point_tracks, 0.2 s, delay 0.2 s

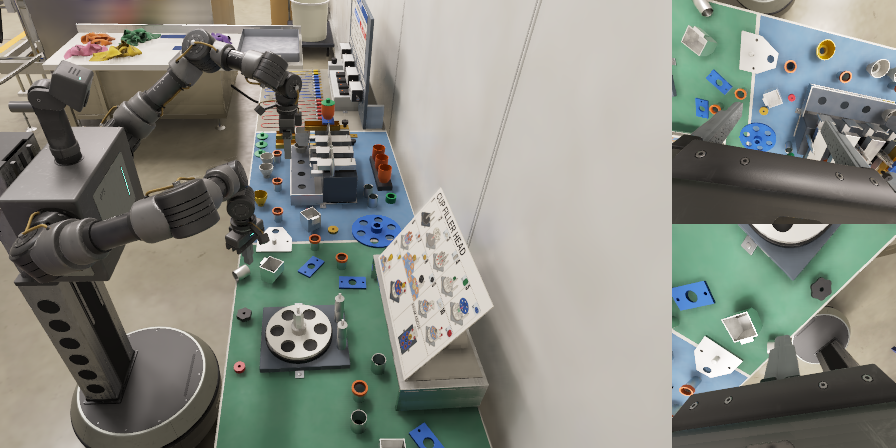R -252 102 1305, -3 77 64, -51 54 -67, 0. L -155 -256 1472, -3 77 64, -5 -64 77, 110. Base. Camera 1869, 3 -77 -64
0: (243.3, 226.6, 1.228)
1: (249.7, 256.2, 1.312)
2: (245.3, 260.3, 1.298)
10: (286.1, 110.1, 1.395)
11: (288.1, 134.6, 1.522)
12: (286.8, 154.8, 1.422)
base: (0.000, 0.000, 0.000)

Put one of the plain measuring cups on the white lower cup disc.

0: (242.7, 234.4, 1.240)
1: (246.1, 258.2, 1.336)
2: (239.9, 260.8, 1.327)
10: (286.1, 110.1, 1.396)
11: (288.1, 134.5, 1.523)
12: (286.9, 154.7, 1.423)
